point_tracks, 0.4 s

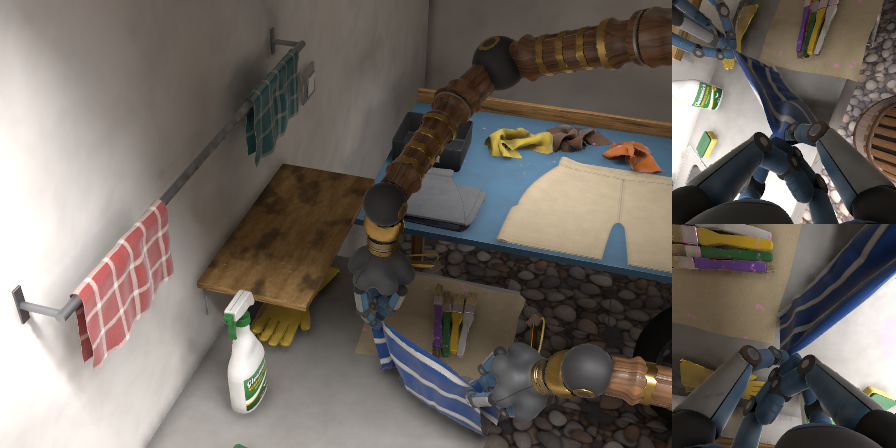R 88 188 1700, -1 79 61, -75 40 -53, 0, tips 0 -3 174, -25 0 111, 8 13 180, 18 0 144. L 263 303 1539, -46 26 85, 75 -40 53, 0, tips 0 5 175, -27 0 110, 0 -13 180, 12 0 139. Base. Camera 2206, -1 -81 -59
0: (380.4, 270.3, 1.627)
1: (381.6, 312.7, 1.705)
2: (374.5, 317.2, 1.695)
3: (0.000, -0.003, 0.174)
4: (-0.025, 0.000, 0.111)
5: (0.008, 0.013, 0.180)
6: (0.018, 0.000, 0.144)
10: (519.2, 380.5, 1.438)
11: (480.7, 384.6, 1.545)
12: (473.5, 390.0, 1.534)
13: (0.000, 0.005, 0.175)
14: (-0.027, 0.000, 0.110)
15: (0.000, -0.013, 0.180)
16: (0.012, 0.000, 0.139)
base: (0.000, 0.000, 0.000)

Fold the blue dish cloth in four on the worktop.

0: (374.2, 281.9, 1.620)
1: (374.5, 322.9, 1.700)
2: (367.4, 327.5, 1.690)
3: (0.000, -0.002, 0.173)
4: (-0.026, 0.000, 0.114)
5: (0.007, 0.009, 0.178)
6: (0.026, 0.000, 0.134)
10: (511.2, 391.8, 1.434)
11: (473.3, 395.5, 1.541)
12: (466.2, 401.1, 1.530)
13: (0.000, 0.001, 0.173)
14: (-0.026, 0.000, 0.114)
15: (0.000, -0.006, 0.176)
16: (0.018, 0.000, 0.129)
base: (0.000, 0.000, 0.001)
